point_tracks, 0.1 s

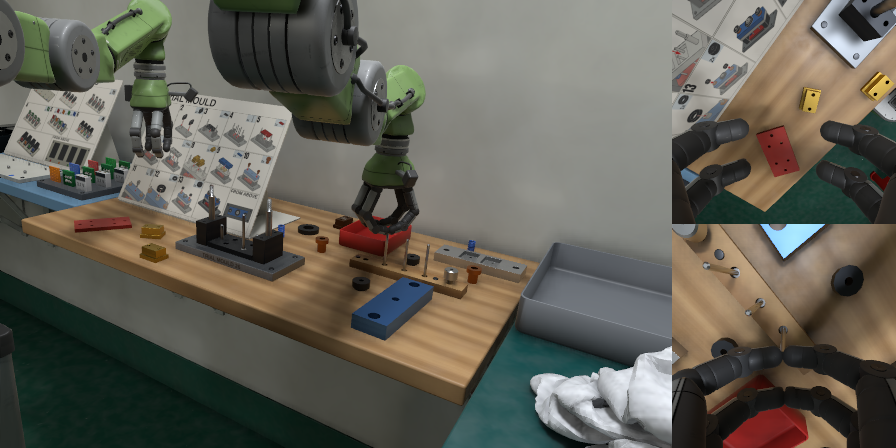R 88 15 962, -7 95 32, -93 6 -37, 0, tips 18 -8 131, 18 7 131, -18 6 131, -18 -7 130. L -375 -146 1063, -6 95 31, 11 32 -94, 54, tips 18 35 135, 18 -35 135, -18 -35 134, -18 35 135. Base. Camera 388, 7 -95 -32
0: (388.6, 167.9, 0.924)
1: (386.9, 230.6, 0.966)
2: (377.3, 231.3, 0.958)
3: (0.018, -0.008, 0.131)
4: (0.018, 0.007, 0.131)
5: (-0.018, 0.006, 0.131)
6: (-0.018, -0.007, 0.130)
10: (150.1, 92.6, 1.025)
11: (148.9, 155.9, 1.028)
12: (156.8, 149.0, 1.098)
13: (0.018, 0.035, 0.135)
14: (0.018, -0.035, 0.135)
15: (-0.018, -0.035, 0.134)
16: (-0.018, 0.035, 0.135)
base: (0.000, 0.000, 0.000)

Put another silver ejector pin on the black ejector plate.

0: (389.3, 159.1, 0.919)
1: (387.6, 222.4, 0.961)
2: (378.0, 223.1, 0.954)
3: (0.018, -0.004, 0.129)
4: (0.018, 0.002, 0.127)
5: (-0.018, 0.001, 0.128)
6: (-0.018, -0.002, 0.127)
10: (150.1, 92.6, 1.026)
11: (148.9, 155.9, 1.028)
12: (156.8, 149.0, 1.098)
14: (0.018, -0.036, 0.134)
